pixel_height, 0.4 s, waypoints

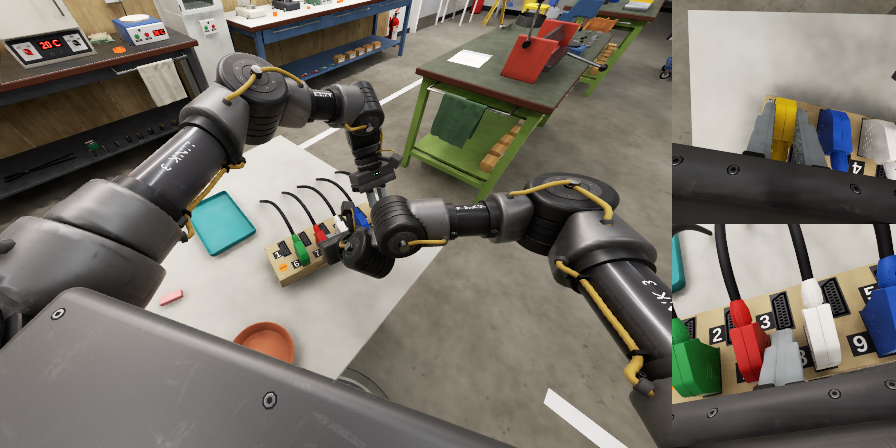R -14 516 363, -35 67 65, 88 0 47, 0. L 121 489 436, 28 84 -47, -86 0 -51, 19. Base. Head 17 52. Camera 574, 0 78 62, 100 0 0

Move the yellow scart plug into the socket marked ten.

R331241038496500497500 L378214062500500500481 B500500500 E499500
